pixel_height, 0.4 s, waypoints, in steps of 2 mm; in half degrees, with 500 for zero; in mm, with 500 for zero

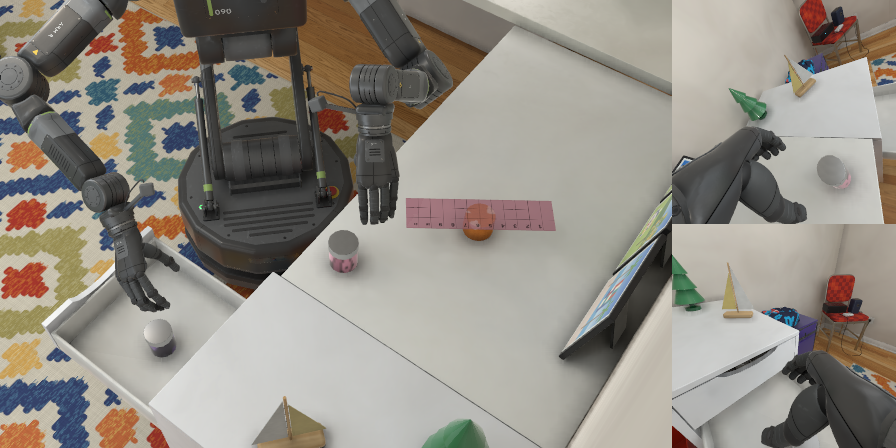R -351 1390 850, 59 79 -14, -12 -9 -99, 79, tips 15 0 125, 21 94 126, 4 94 125, -13 94 122, -28 96 107. L 46 1210 928, 0 100 0, -4 0 100, 79, tips 15 1 125, 21 -94 126, 4 -94 126, -12 -94 122, -28 -96 107. Camera 2121, -1 81 58, 100 1 0

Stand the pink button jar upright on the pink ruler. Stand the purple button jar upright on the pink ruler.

R142299343502508490501t500500500i500500500m501500500r500500500l500499501 L340199462500498500501i500500500m500500500r500500500l500499500
